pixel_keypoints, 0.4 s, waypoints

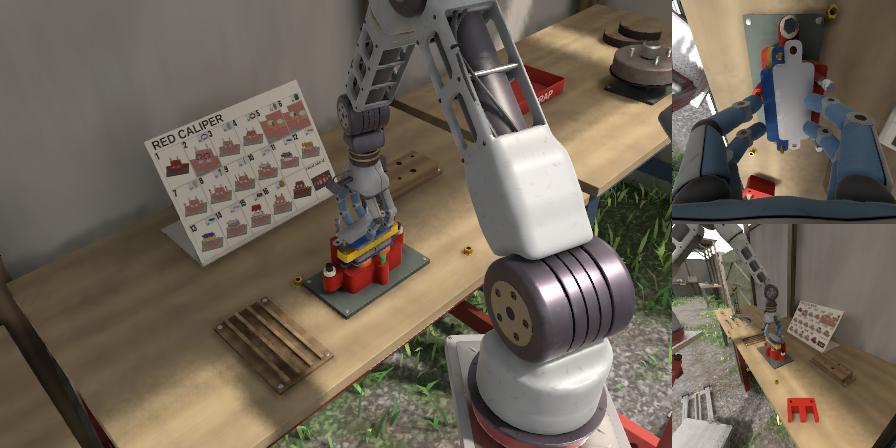R 60 -5 1288, 5 79 61, -67 -43 61, 46, tips 18 -31 147, 18 31 147, -18 31 146, -18 -31 146. Base. Camera 1752, -5 -79 -61

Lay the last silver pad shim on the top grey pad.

R523419507538503505512481507t500497500i500504500m500503500r500496500 B500500500
